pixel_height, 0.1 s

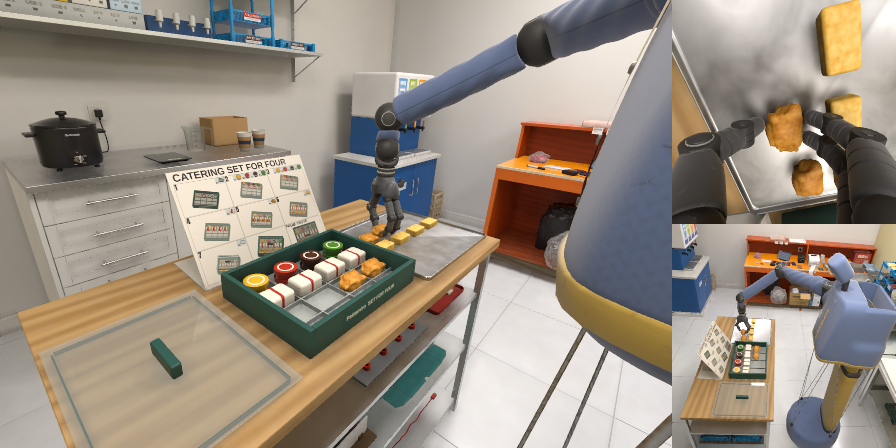R 173 439 1089, 2 100 -2, 52 -3 -85, 50, tips 0 -37 176, 15 36 178, -15 35 178. Base. Camera 471, 1 37 93, 100 -3 0

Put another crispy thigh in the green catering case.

R382225032500513500500t500500500i500499500m500499500 B500500500
